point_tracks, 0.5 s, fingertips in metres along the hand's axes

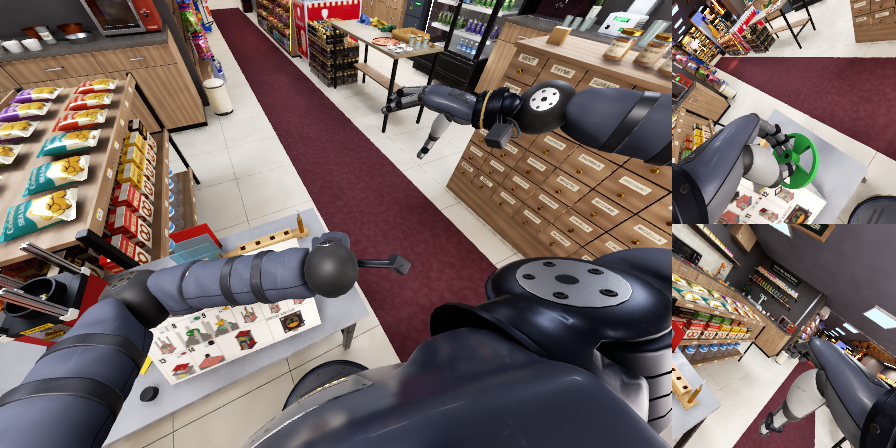R 149 -201 486, -45 22 86, -64 -76 -13, 96, tips 15 -15 122, 21 108 123, 4 108 124, -13 109 121, -28 107 101. L 7 97 519, 0 61 79, 2 79 -61, 13, tips 15 -32 124, 23 -60 125, 6 -60 125, -10 -43 56, -22 -42 51. Base. Head -27 52. Camera 736, 0 -61 -79
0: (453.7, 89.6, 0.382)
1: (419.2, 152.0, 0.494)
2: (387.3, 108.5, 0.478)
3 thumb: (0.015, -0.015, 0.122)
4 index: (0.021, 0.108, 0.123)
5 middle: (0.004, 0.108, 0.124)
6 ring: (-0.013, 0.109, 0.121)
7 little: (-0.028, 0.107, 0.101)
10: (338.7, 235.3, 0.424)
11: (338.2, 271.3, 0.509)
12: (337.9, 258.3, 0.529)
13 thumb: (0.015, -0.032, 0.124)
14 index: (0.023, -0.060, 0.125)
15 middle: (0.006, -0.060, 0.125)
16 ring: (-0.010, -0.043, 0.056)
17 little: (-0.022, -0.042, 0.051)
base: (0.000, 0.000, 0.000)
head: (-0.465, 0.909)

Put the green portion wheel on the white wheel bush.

0: (453.4, 89.5, 0.382)
1: (419.0, 151.9, 0.493)
2: (387.0, 108.4, 0.478)
6 ring: (-0.012, 0.109, 0.121)
10: (267.9, 214.1, 0.368)
11: (281.3, 255.9, 0.457)
12: (281.8, 247.6, 0.469)
13 thumb: (0.016, -0.043, 0.121)
14 index: (0.022, -0.055, 0.123)
15 middle: (0.006, -0.054, 0.122)
17 little: (-0.021, -0.041, 0.051)
